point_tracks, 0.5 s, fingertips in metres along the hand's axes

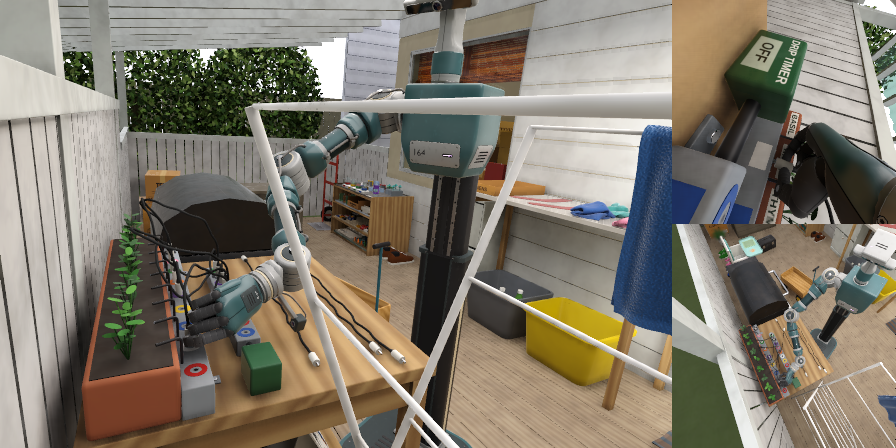R -246 181 662, -93 36 -7, 13 15 -98, 1, tips 16 36 106, 18 58 108, 7 45 63, -10 43 56, -22 42 51. Base. Camera 421, 6 -97 -25
0: (252.6, 307.4, 0.670)
1: (183.9, 332.5, 0.673)
2: (180.9, 337.9, 0.652)
3 thumb: (0.016, 0.036, 0.106)
4 index: (0.018, 0.058, 0.108)
5 middle: (0.007, 0.045, 0.063)
6 ring: (-0.010, 0.043, 0.056)
7 little: (-0.022, 0.042, 0.051)
base: (0.000, 0.000, 0.000)

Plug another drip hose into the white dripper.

0: (254.1, 315.3, 0.683)
1: (185.5, 342.5, 0.677)
2: (182.7, 345.9, 0.657)
3 thumb: (0.023, 0.063, 0.085)
4 index: (0.025, 0.030, 0.085)
6 ring: (-0.010, 0.042, 0.056)
